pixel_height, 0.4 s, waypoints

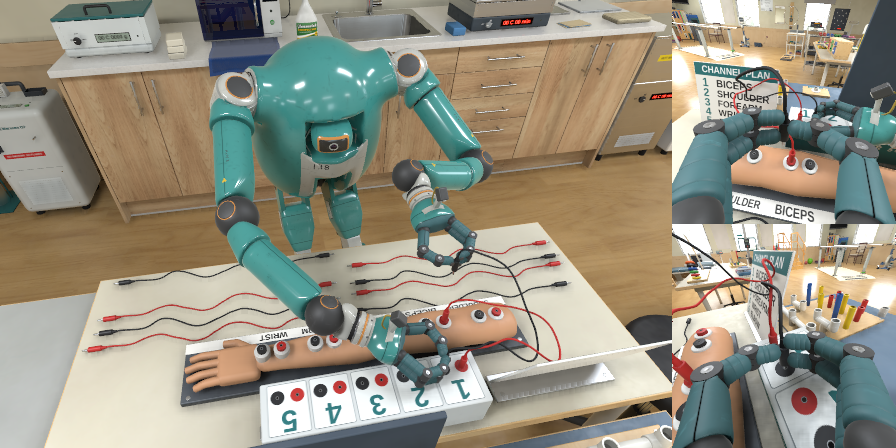R 190 663 373, 94 23 -26, -26 0 -97, 4, tips 0 -12 130, 12 8 130, -12 11 132. L 223 572 522, 30 22 -93, -95 0 -31, 4, tips 0 12 129, 12 -8 130, -12 -11 131. Base. Camera 780, -1 67 74, 100 1 0

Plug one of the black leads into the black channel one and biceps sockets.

R446361110500500500496t500515490i500489493m500485491 L456263207500500500496t500485489i500510493m500514492 B500500500
